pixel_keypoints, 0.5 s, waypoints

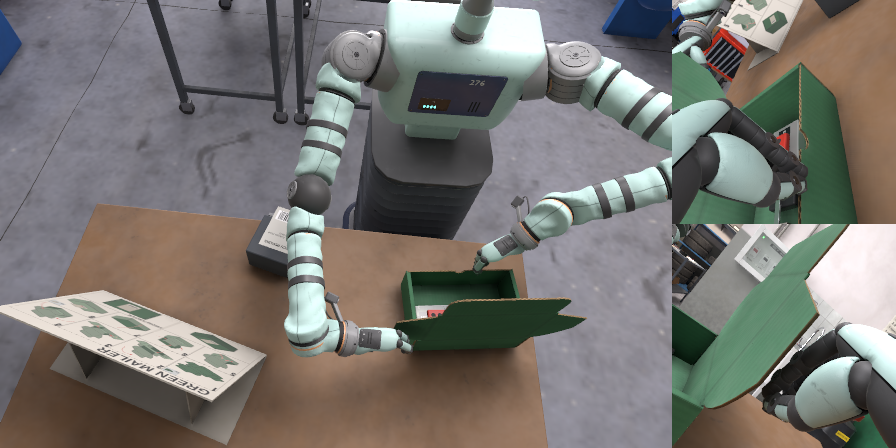R 131 239 892, 58 40 71, 80 -13 -58, 0, tips 12 37 103, 18 44 105, 4 41 105. L 326 98 1042, -17 56 81, 87 -30 39, 0, tips 11 -34 105, 18 -40 105, 3 -41 105. Base. Camera 1023, 4 -51 -86

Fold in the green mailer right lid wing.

R534615535559647528570648523t500504499i500497499m500499500 L663523508643563507636567507t502484493i499508496m500505497 B500500500
